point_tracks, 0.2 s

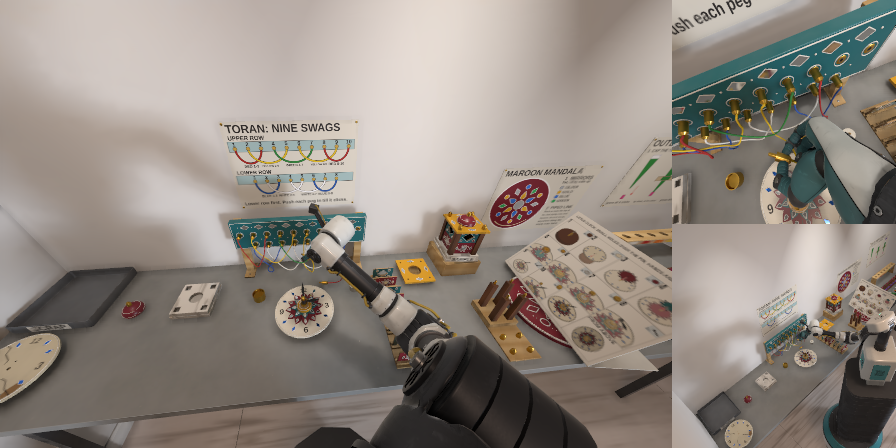R -101 121 757, -72 60 35, 40 -5 91, 2, tips 17 34 106, 18 57 108, 7 45 63, -10 42 56, -22 42 51. Base. Head -45 35. Camera 717, 0 -82 -58
0: (330.3, 238.4, 0.715)
1: (303.3, 259.4, 0.747)
2: (306.7, 258.1, 0.767)
3: (0.017, 0.034, 0.106)
4: (0.018, 0.057, 0.108)
5: (0.007, 0.045, 0.063)
6: (-0.010, 0.042, 0.056)
7: (-0.022, 0.042, 0.051)
base: (0.000, 0.000, 0.000)
head: (-0.784, 0.610)

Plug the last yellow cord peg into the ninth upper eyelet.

0: (343.6, 235.5, 0.713)
1: (315.7, 253.3, 0.757)
2: (319.4, 253.3, 0.773)
3: (0.018, 0.038, 0.104)
4: (0.019, 0.052, 0.106)
6: (-0.010, 0.042, 0.057)
7: (-0.021, 0.042, 0.051)
